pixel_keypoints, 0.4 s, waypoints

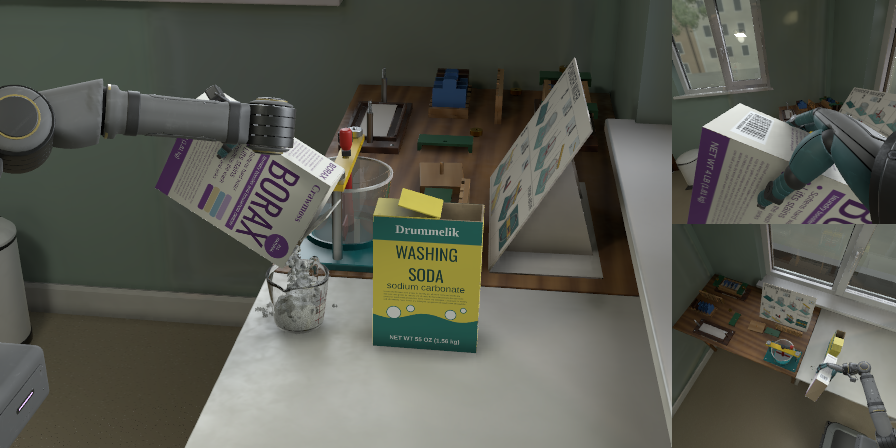R -142 -136 1525, -59 29 76, 57 -52 64, 64, tips 4 -10 102, 24 69 107, 4 65 105. Base. Camera 821, -1 -91 -42

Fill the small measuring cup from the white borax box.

R404311516361395520389358513t503515503i498486499m500487496
